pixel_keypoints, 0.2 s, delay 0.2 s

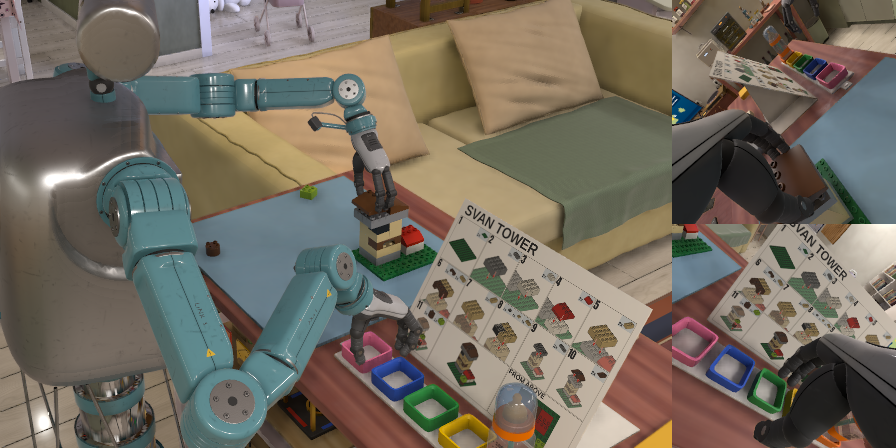R 73 204 1452, 0 87 50, 90 -21 37, 57, tips 15 10 124, 21 83 125, 4 83 125. L 71 -53 1860, -1 86 50, -55 -42 72, 58, tips 15 -11 124, 21 -83 125, 4 -84 125. Base. Camera 1852, 1 -87 -50

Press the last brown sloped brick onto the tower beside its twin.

R546595500522698499566678501t500499500i500500500m500500500 L534384503527453501544472507t503474496i499516498m499510498 B500500500
